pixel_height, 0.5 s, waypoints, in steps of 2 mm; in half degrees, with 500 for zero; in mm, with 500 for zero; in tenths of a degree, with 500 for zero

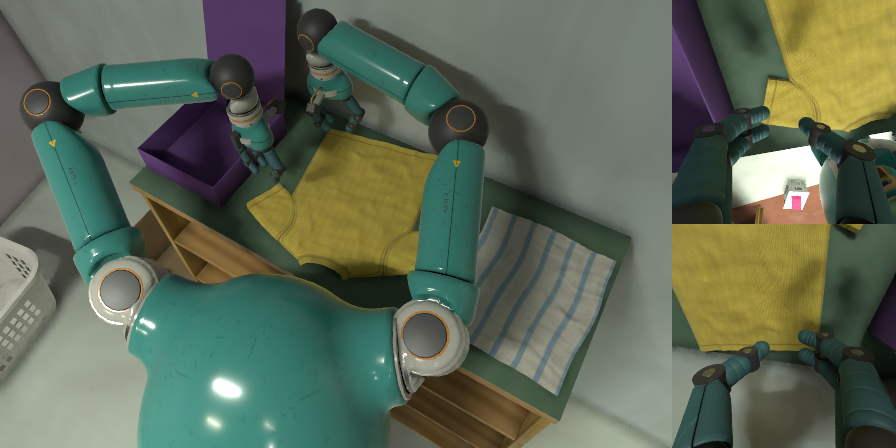R -40 796 779, 10 99 3, -92 8 38, 31, tips 0 -25 145, 12 23 147, -12 23 147. L -185 800 664, 7 100 -2, 71 -6 -70, 31, tips 0 25 145, 12 -24 146, -12 -24 146. Base. Camera 1758, -5 83 55, 100 6 0

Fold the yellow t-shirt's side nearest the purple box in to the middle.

R323130443501500500501t500500500i500500500m500500500 L257189445500500500501t500500500i500500500m500500500 B500500500
